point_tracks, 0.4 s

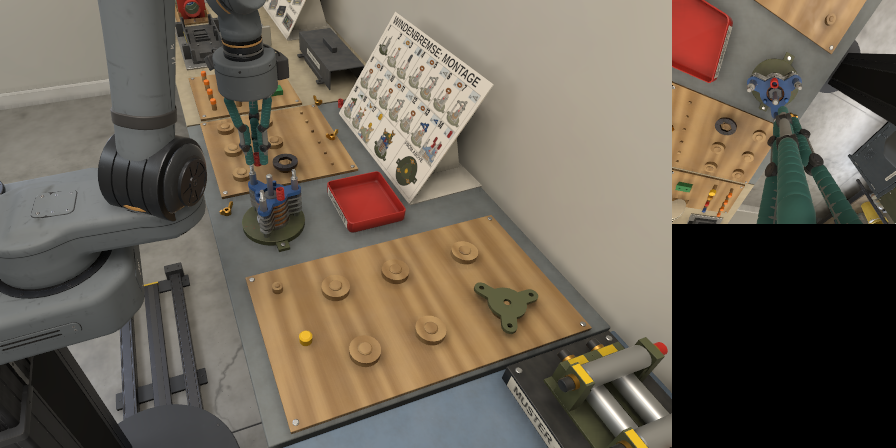R -148 -128 904, -1 73 68, 2 68 -73, 14. Base. Camera 1549, 1 -73 -68
0: (248.6, 96.6, 0.822)
1: (257.0, 149.5, 0.916)
2: (255.1, 160.0, 0.891)
base: (0.000, 0.000, 0.000)

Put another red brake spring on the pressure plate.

0: (248.0, 120.1, 0.845)
1: (255.2, 171.7, 0.934)
2: (254.4, 178.0, 0.920)
